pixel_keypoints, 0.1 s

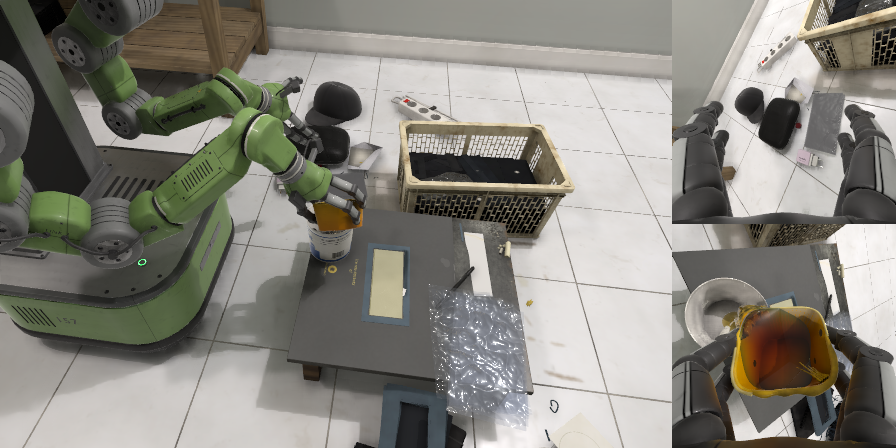R 7 -23 903, 55 49 67, 79 -4 -62, 79, tips 18 -49 146, 18 46 147, -18 43 147, -18 -44 146. L -88 -286 1118, 52 -6 85, 28 96 -10, 126, tips 18 74 147, 18 -74 147, -18 -74 147, -18 74 147. Camera 961, 1 -68 -73

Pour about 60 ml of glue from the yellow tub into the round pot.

R467430503486484495519478505t500516499i500474496m500477496r500524496 L434318500i500500500m500500500
